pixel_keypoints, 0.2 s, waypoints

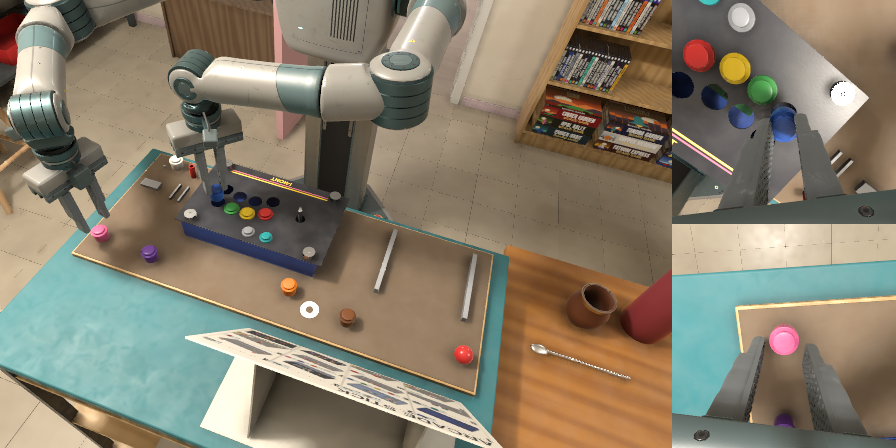R -498 -11 925, -8 63 77, 51 -64 58, 38. L -256 -82 954, -8 64 77, -87 33 -36, 22. Base. Camera 825, 8 -63 -77

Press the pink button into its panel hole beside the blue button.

R240437512248510512271484511 L372381510376448513385443505 B500501500
